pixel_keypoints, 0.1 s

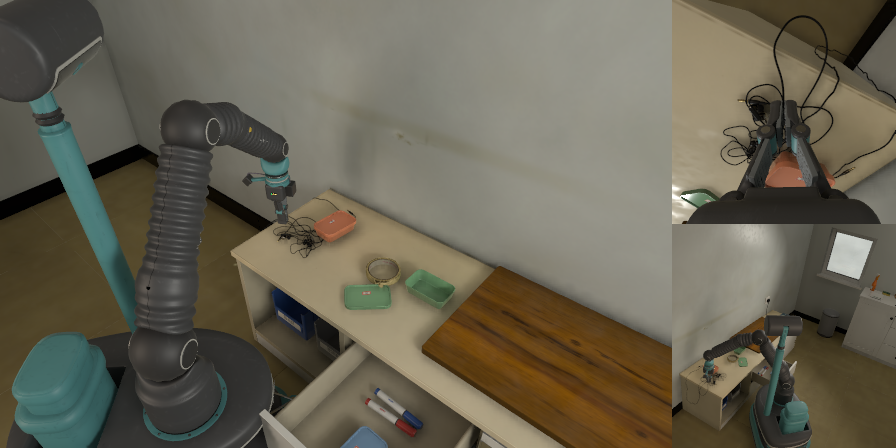R -155 -17 1407, 5 79 61, 26 -60 76, 1. Camera 1282, -4 -79 -61

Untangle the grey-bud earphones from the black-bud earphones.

R444440511447492513449489508
